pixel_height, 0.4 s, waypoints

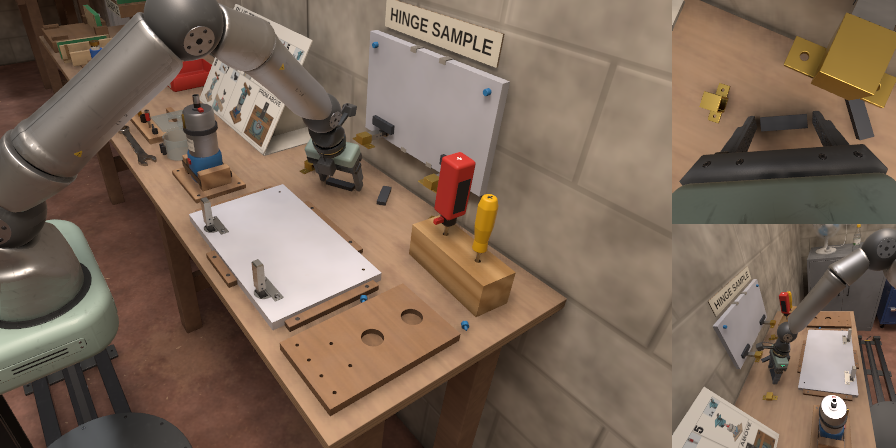R 20 607 1017, 19 90 39, 89 1 -45, 81. Camera 624, 1 58 81, 100 -1 0

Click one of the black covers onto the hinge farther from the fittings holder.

R340179017499499500476
